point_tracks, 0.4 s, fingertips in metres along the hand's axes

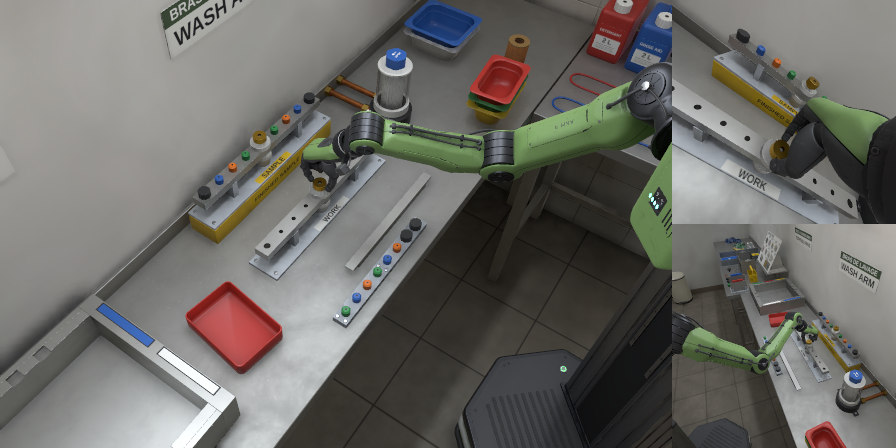R -37 -96 1460, -1 62 79, -83 -44 34, 21, tips 17 22 124, 15 71 125, 6 45 69, -10 42 61. Base. Camera 1183, 1 -62 -79
0: (318.1, 142.4, 1.366)
1: (326.1, 184.4, 1.454)
2: (311.2, 176.7, 1.467)
3 thumb: (0.017, 0.022, 0.124)
4 index: (0.015, 0.071, 0.125)
5 middle: (0.006, 0.045, 0.069)
6 ring: (-0.010, 0.042, 0.061)
base: (0.000, 0.000, 0.000)

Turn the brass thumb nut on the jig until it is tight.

0: (318.1, 142.4, 1.367)
1: (323.7, 183.1, 1.456)
2: (313.6, 178.0, 1.466)
3 thumb: (-0.002, 0.032, 0.124)
4 index: (0.033, 0.061, 0.125)
5 middle: (0.006, 0.045, 0.068)
